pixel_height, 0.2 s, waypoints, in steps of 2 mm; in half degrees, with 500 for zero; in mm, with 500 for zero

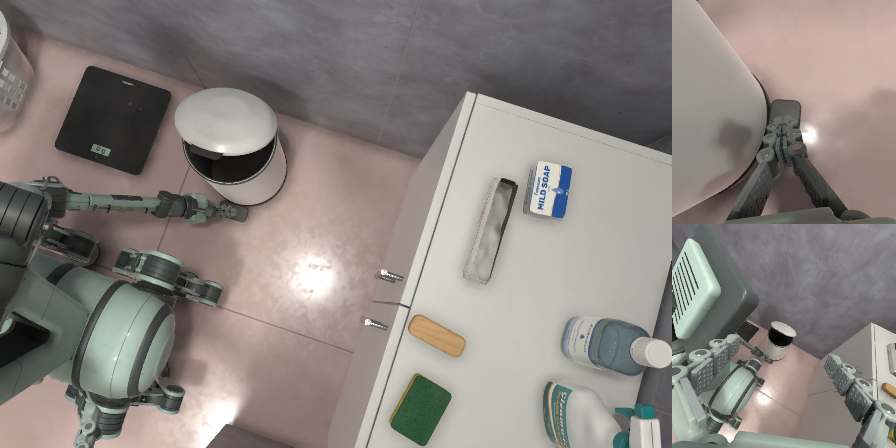R -337 652 -125, 2 58 82, 100 -5 1, 116. L -320 1677 265, 62 79 4, -1 6 -100, 0. Camera 1727, 1 99 13, 100 -1 0

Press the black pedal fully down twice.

R040405538500500500500 L230212017500500502501
